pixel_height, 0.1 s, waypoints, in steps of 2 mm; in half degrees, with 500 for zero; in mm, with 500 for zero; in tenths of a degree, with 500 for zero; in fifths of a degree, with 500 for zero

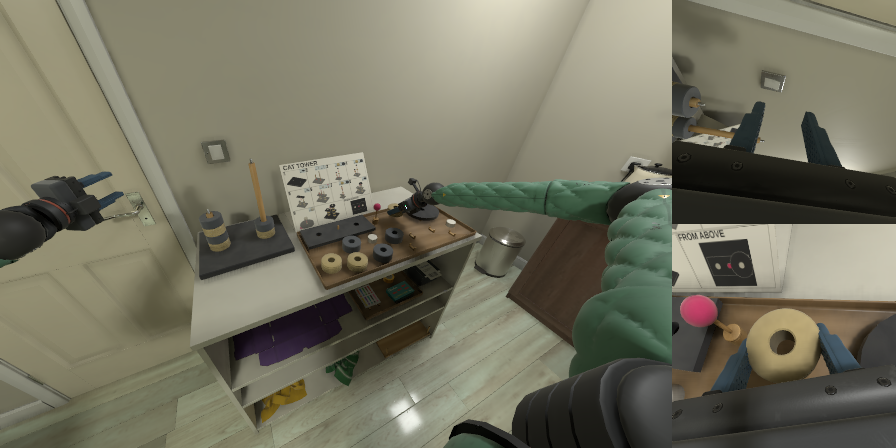R 277 535 896, -50 67 55, 74 0 67, 68. L -568 241 520, 6 0 100, 0 -100 0, 44. Base. Head -22 34. Camera 1462, 0 57 82, 100 0 0

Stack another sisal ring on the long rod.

R392195501500500499490 L109184611499501501500 B500500500 E501500
